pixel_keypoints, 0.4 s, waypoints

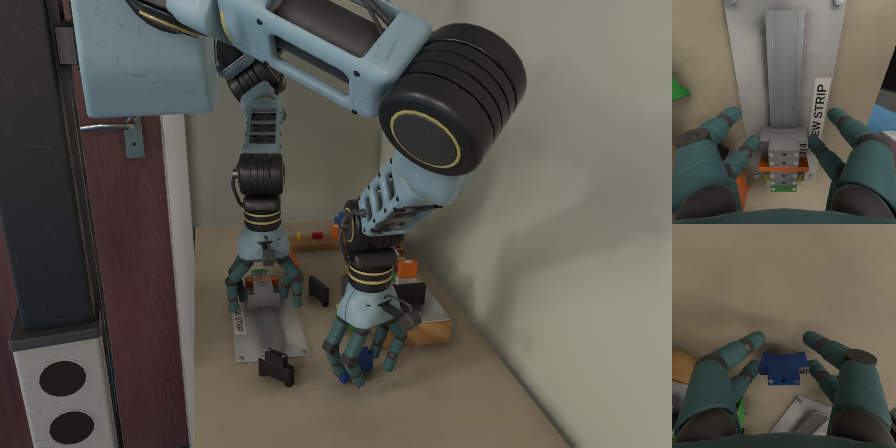R 42 202 836, -3 92 39, -78 23 -59, 38, tips 19 -27 131, 19 27 131, -19 34 132, -19 -34 132. L -122 125 996, -3 92 39, -98 6 -21, 91, tips 19 53 131, 19 -53 131, -19 -35 133, -19 35 133. Base. Camera 542, 3 -92 -39

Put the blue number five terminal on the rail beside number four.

R498540536514641531478658536t500500500i500501500m500482497r500519497 L443457529413562515473544540t500500500i500499500m500485499r500514499 B500500500
